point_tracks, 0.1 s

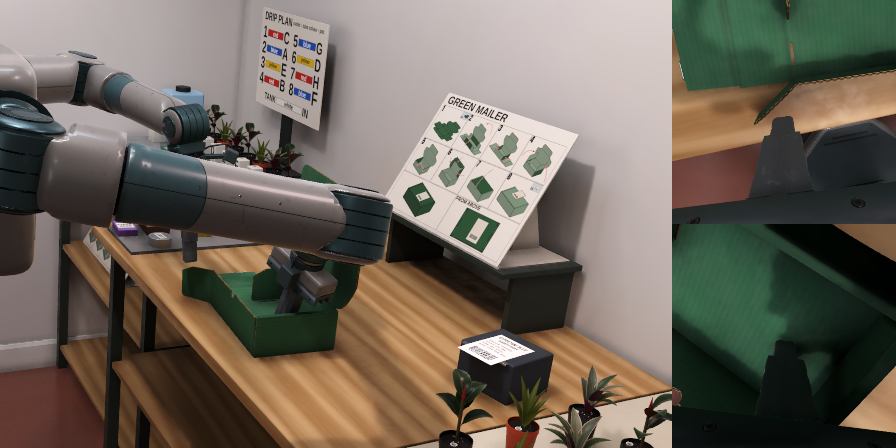R -106 201 1713, -33 82 47, 66 56 -50, 0. L -283 60 1808, -2 94 33, 43 31 -85, 0. Base. Camera 721, 11 -95 -29
0: (297.4, 280.9, 1.657)
1: (273.6, 329.1, 1.718)
2: (280.4, 335.8, 1.708)
10: (187.0, 194.8, 1.769)
11: (190.4, 255.7, 1.800)
12: (187.3, 252.3, 1.817)
base: (0.000, 0.000, 0.000)

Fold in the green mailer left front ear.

0: (295.8, 289.3, 1.662)
1: (272.1, 337.1, 1.724)
2: (279.1, 343.9, 1.713)
10: (186.5, 196.2, 1.768)
11: (188.1, 257.2, 1.799)
12: (185.1, 253.6, 1.816)
